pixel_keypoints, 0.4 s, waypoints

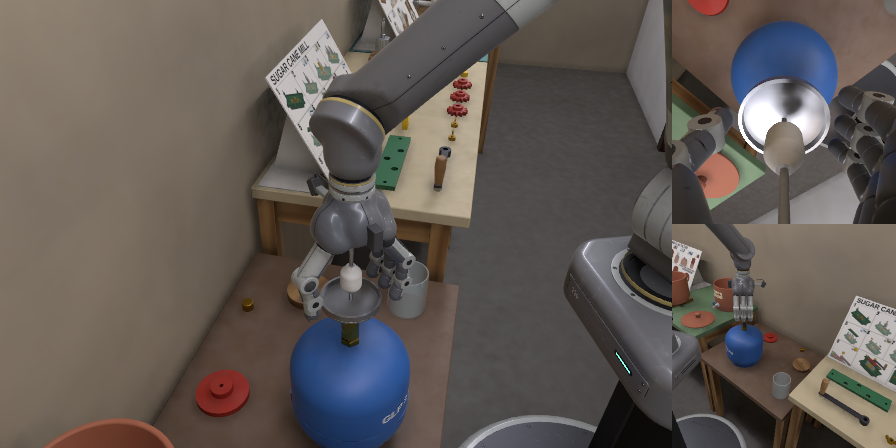R 21 99 822, 0 81 59, 86 -31 41, 103, tips 0 -64 176, 30 60 178, 0 62 179, -30 61 178. Base. Camera 865, -1 -81 -59

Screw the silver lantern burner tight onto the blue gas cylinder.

R513502501505645469519558531t500500500i500502500m500500500r500502500 B500500500
